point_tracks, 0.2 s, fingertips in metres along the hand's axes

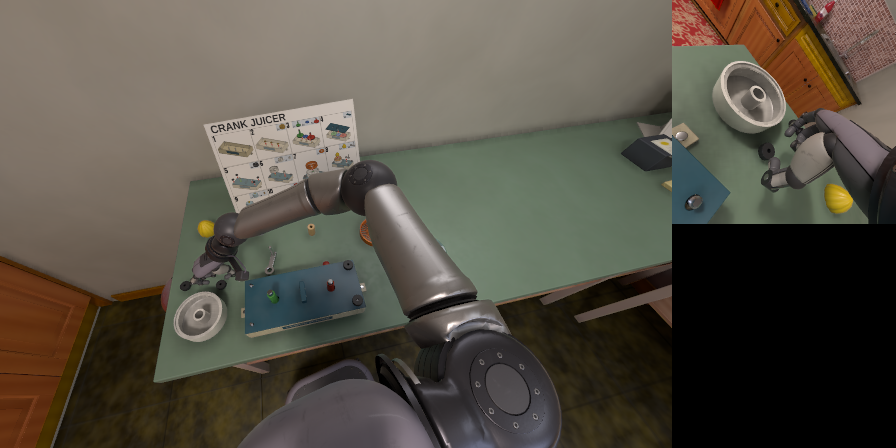R -301 145 616, 1 58 82, -96 24 -16, 23, tips 13 15 91, 14 64 91, 5 37 62, -8 33 55. Base. Head -22 55. Camera 634, 0 -57 -82
0: (195.0, 258.2, 0.518)
1: (226.1, 277.4, 0.620)
2: (208.9, 281.9, 0.613)
3 thumb: (0.013, 0.015, 0.091)
4 index: (0.014, 0.064, 0.091)
5 middle: (0.005, 0.037, 0.062)
6 ring: (-0.008, 0.033, 0.055)
base: (0.000, 0.000, 0.000)
head: (-0.383, 0.958)

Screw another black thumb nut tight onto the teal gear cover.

0: (192.7, 259.2, 0.528)
1: (223.6, 278.3, 0.629)
2: (206.8, 281.7, 0.624)
4 index: (0.014, 0.064, 0.092)
6 ring: (-0.008, 0.034, 0.055)
head: (-0.381, 0.957)
